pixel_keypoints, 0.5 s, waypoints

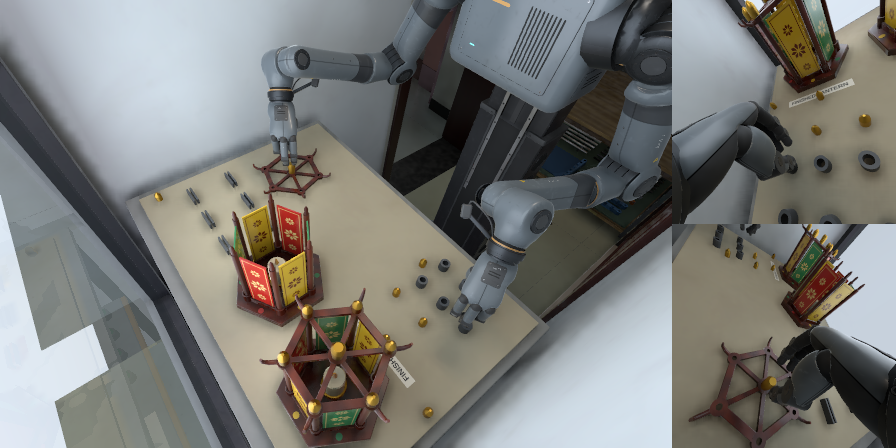R -122 -190 971, -2 60 80, 4 80 -60, 35, tips 16 21 124, 26 73 125, 6 73 125, -13 40 66. L 252 164 719, -4 60 80, 47 -70 54, 13, tips 16 -32 123, 25 -62 124, 6 -62 125, -13 -40 66. Base. Camera 748, 4 -61 -79

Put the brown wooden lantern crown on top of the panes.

R451345512455390508455408514t500501500i500499500m500499500r500500500 L646578500t500500500i500500500m500500500r500500500 B500500500
